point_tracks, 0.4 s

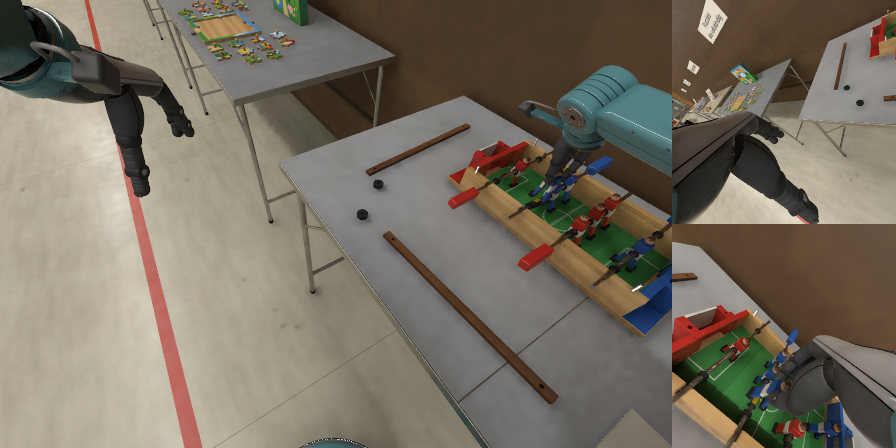R 450 -101 619, 1 65 76, 85 -41 34, 13, tips 15 31 124, 21 59 125, 4 58 126. L -214 -87 376, 0 65 76, -8 76 -65, 96, tips 15 12 123, 21 -106 124, 4 -106 125. Base. Camera 555, 0 -63 -77
0: (592.1, 121.0, 0.527)
1: (549.5, 176.7, 0.613)
2: (559.1, 171.0, 0.624)
3: (0.015, 0.031, 0.124)
4: (0.021, 0.059, 0.125)
5: (0.004, 0.058, 0.126)
10: (108.7, 48.3, 0.285)
11: (139.9, 184.7, 0.338)
12: (182.3, 127.8, 0.414)
13: (0.015, 0.012, 0.123)
14: (0.021, -0.106, 0.124)
15: (0.004, -0.106, 0.125)
base: (0.000, 0.000, 0.000)

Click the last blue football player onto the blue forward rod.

0: (581.8, 133.4, 0.548)
1: (544.2, 184.8, 0.636)
2: (549.9, 181.4, 0.643)
3: (0.015, 0.047, 0.119)
4: (0.020, 0.049, 0.121)
5: (0.004, 0.052, 0.123)
10: (108.6, 48.3, 0.285)
11: (139.8, 184.6, 0.338)
12: (182.3, 127.8, 0.414)
